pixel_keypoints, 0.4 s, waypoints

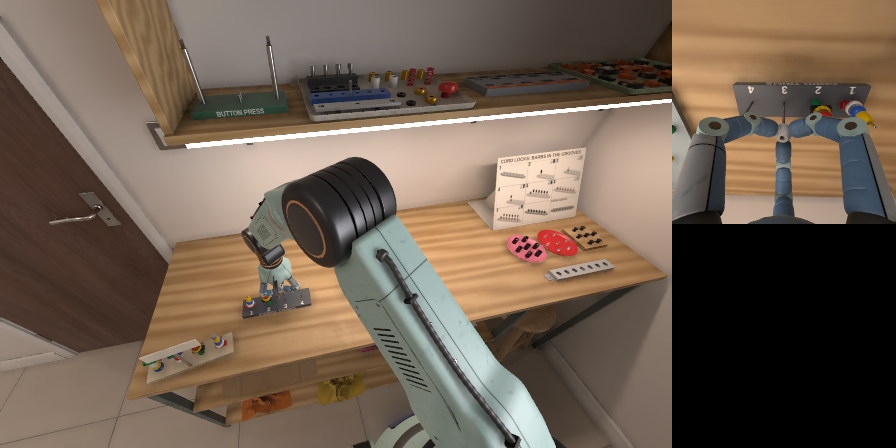R -169 199 767, 1 68 73, -95 -22 22, 15, tips 0 -16 132, 13 7 132, -14 7 131. Base. Camera 774, 0 -71 -71

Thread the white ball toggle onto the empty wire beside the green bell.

R438565510448597510442595506t500504498i494497497m505496496 B500500500
